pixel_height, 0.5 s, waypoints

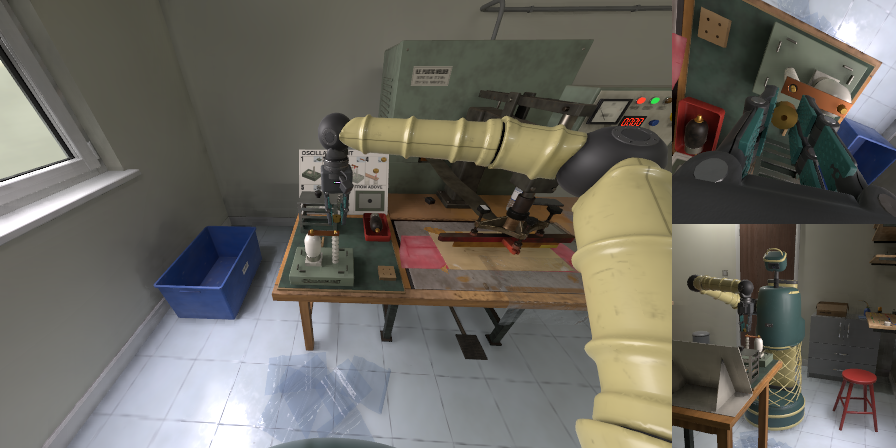R 2 353 560, 1 100 1, -100 1 -7, 24. Head 3 34. Camera 571, 0 57 82, 100 0 0

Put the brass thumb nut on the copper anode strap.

R334221207499480500492
